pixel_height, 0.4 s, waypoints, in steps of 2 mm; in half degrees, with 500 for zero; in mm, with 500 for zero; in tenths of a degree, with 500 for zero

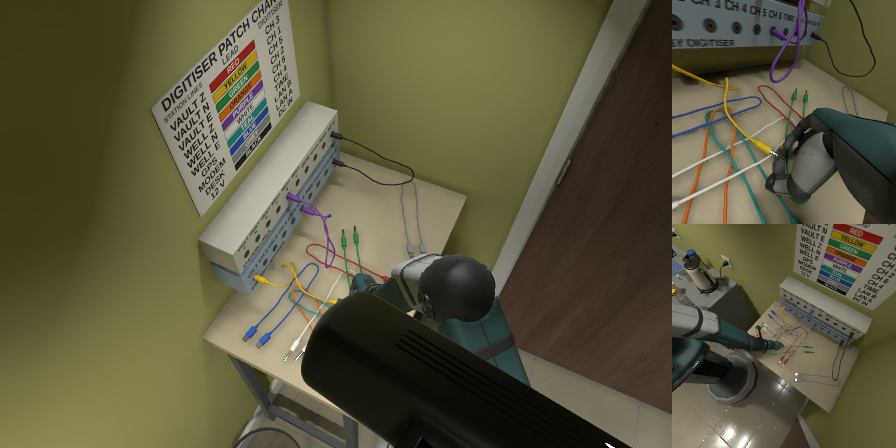R -11 1115 533, -37 92 -9, 9 13 99, 12, tips 18 28 107, 17 66 108, 7 44 74. Base. Camera 2004, -3 82 57, 100 4 0

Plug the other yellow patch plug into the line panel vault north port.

R340300438509498505501t500500499i500500500m500501499
